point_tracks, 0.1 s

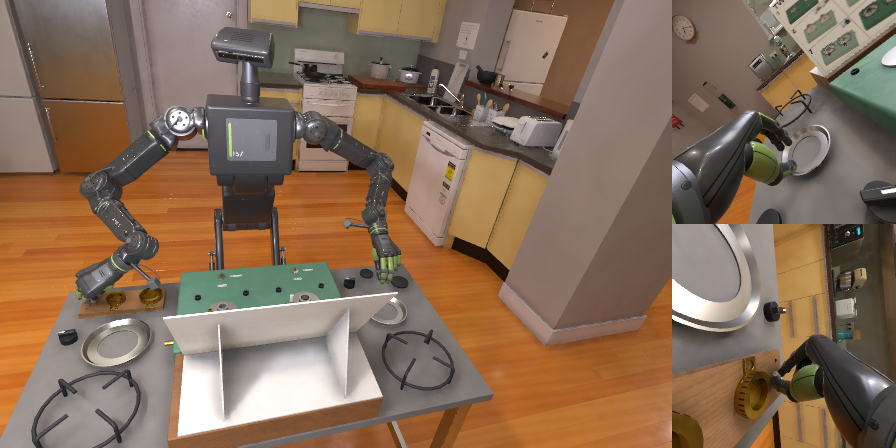R -677 206 1035, -58 52 63, -54 33 -77, 0, tips 14 38 125, 16 57 126, 6 43 69, -10 41 62, -22 40 56. L 147 171 1185, 2 99 10, -29 -9 95, 21, tips 15 -29 125, 23 -65 126, 6 -65 125, -10 -40 66, -21 -39 60. Camera 799, 11 -86 -50
0: (98.5, 278.8, 0.960)
1: (94.5, 295.6, 1.043)
2: (86.9, 299.0, 1.028)
3: (0.014, 0.038, 0.125)
4: (0.016, 0.057, 0.126)
5: (0.006, 0.043, 0.069)
6: (-0.010, 0.041, 0.062)
7: (-0.022, 0.040, 0.056)
10: (381.1, 239.4, 1.173)
11: (378.8, 275.4, 1.205)
12: (384.1, 278.4, 1.166)
13: (0.015, -0.029, 0.125)
14: (0.023, -0.065, 0.126)
15: (0.006, -0.065, 0.125)
16: (-0.010, -0.040, 0.066)
17: (-0.021, -0.039, 0.060)

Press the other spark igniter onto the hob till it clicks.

0: (98.5, 278.5, 0.961)
1: (94.6, 295.2, 1.044)
2: (87.0, 298.7, 1.029)
3: (0.015, 0.044, 0.123)
4: (0.017, 0.050, 0.124)
7: (-0.021, 0.040, 0.056)
10: (381.0, 239.4, 1.173)
11: (378.7, 275.4, 1.205)
12: (384.0, 278.4, 1.166)
13: (0.015, -0.028, 0.125)
14: (0.024, -0.066, 0.125)
16: (-0.010, -0.041, 0.066)
17: (-0.021, -0.039, 0.059)
